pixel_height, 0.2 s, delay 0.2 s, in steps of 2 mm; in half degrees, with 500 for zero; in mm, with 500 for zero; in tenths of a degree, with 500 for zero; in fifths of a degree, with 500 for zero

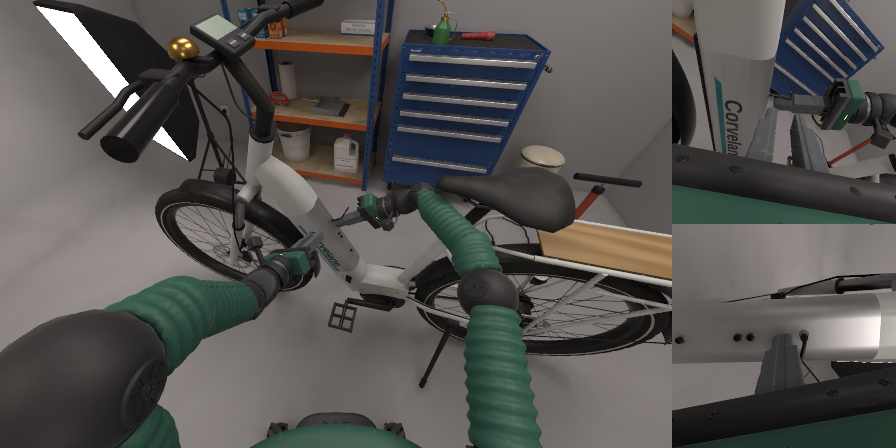R 11 571 593, -82 54 17, -56 -82 -12, 0. L -57 510 472, 43 27 86, 85 -45 -29, 18. Base. Head 0 44. Camera 1235, 0 70 72, 100 0 0

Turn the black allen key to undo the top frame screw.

R335211348511526512500 L314237363500500500500 B500500500 E499500
